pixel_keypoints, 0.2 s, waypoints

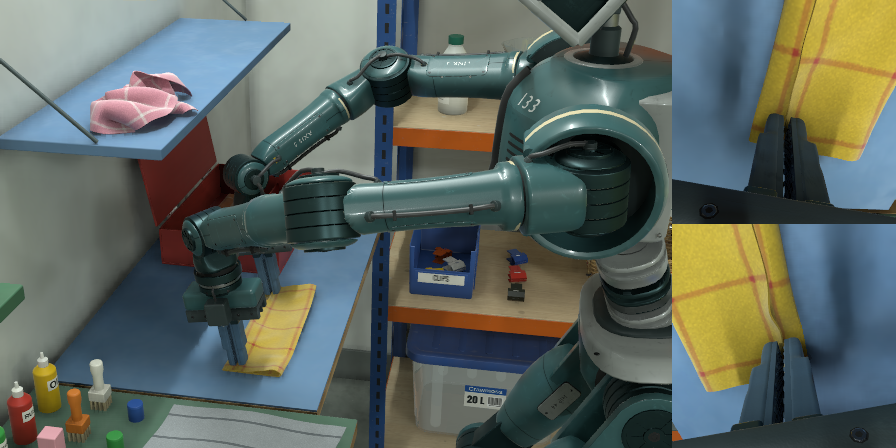R -111 108 1615, 18 90 39, -97 9 23, 3. L -150 200 1417, 16 91 39, 97 -7 -23, 4. Base. Camera 799, 0 -91 -42

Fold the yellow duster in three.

R434473489447568492431567492 L399562487412668491399667489 B500500500
